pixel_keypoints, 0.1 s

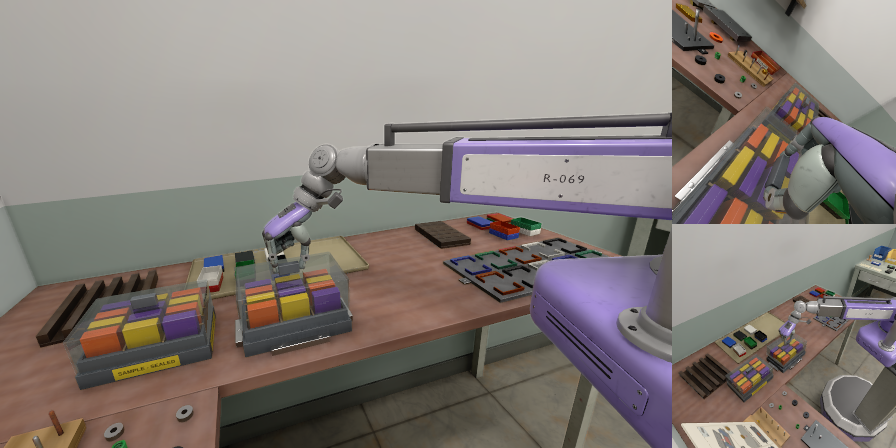R -106 88 669, 5 94 33, -96 14 -26, 20, tips 15 16 122, 15 69 123, 7 33 70, -8 29 64, -17 31 57. Base. Camera 441, -5 -94 -33

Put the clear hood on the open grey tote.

R443485504456563501444566507t501517497i502484497m500500500r500500499l500500501 B500500500
